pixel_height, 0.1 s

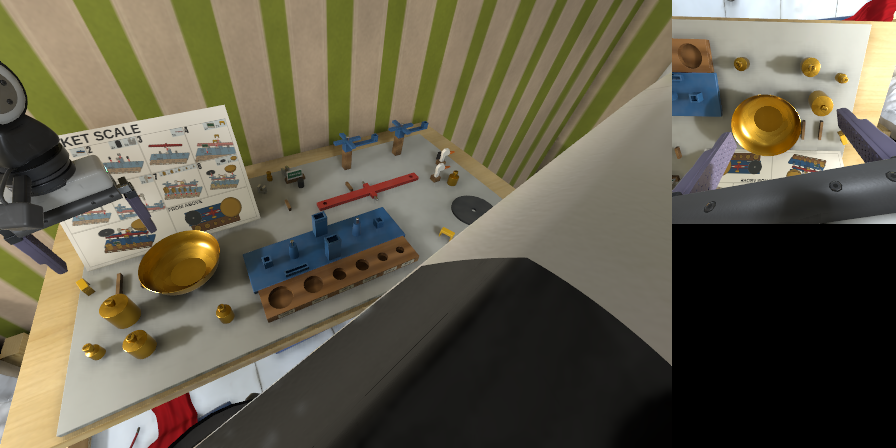R -342 330 267, 0 100 0, -77 0 -63, 110. Base. Head -39 47. Camera 593, 0 73 68, 100 0 0

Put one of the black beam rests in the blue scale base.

R105242263 B508464480
